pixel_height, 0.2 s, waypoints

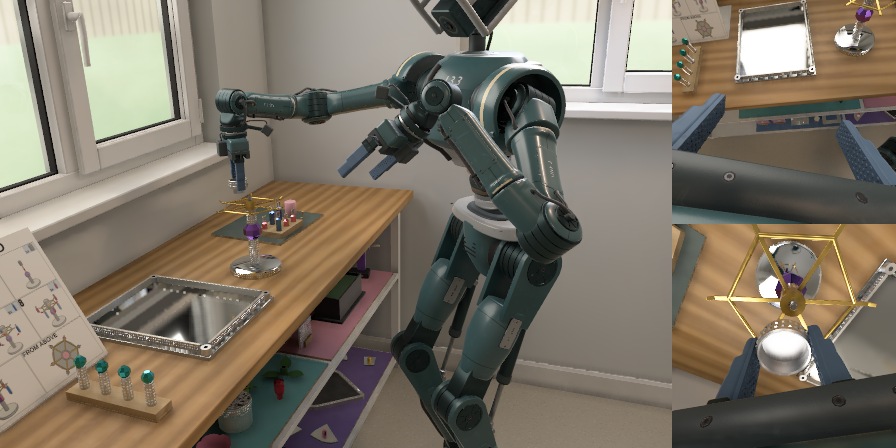R -265 421 1539, 0 100 0, 36 0 -93, 46. L 39 305 1170, -69 68 23, 53 27 80, 110. Base. Camera 660, -1 33 94, 100 3 0

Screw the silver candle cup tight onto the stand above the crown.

R244183238500500500490
